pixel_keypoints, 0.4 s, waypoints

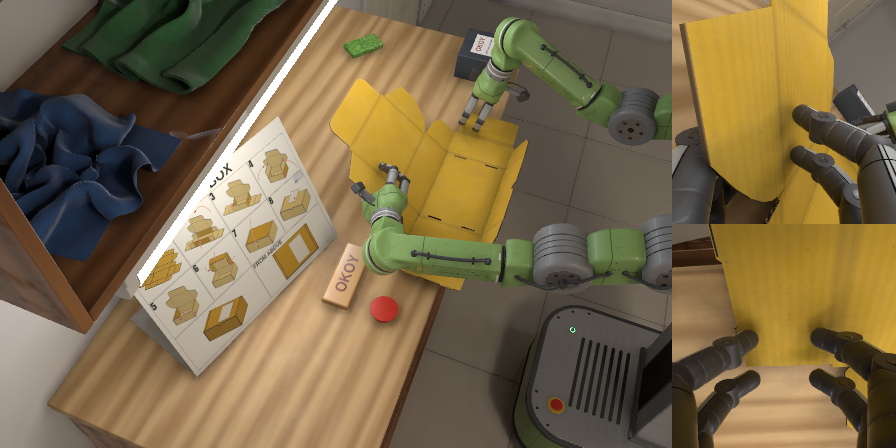R 338 -266 1581, -20 53 82, -41 72 -56, 38, tips 18 -26 146, 18 28 147, -18 28 146, -18 -28 146. L 103 -103 1385, 3 -61 79, 71 -54 -45, 10, tips 18 13 147, 18 -13 147, -18 -13 146, -18 13 147. Base. Camera 1999, 0 -59 -81

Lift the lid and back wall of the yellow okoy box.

R653293507637333507630357504t500495502i500500500m500500500r500500500 L549477498552423499543432497t500500501i500500500m500500500r500500500 B500500500
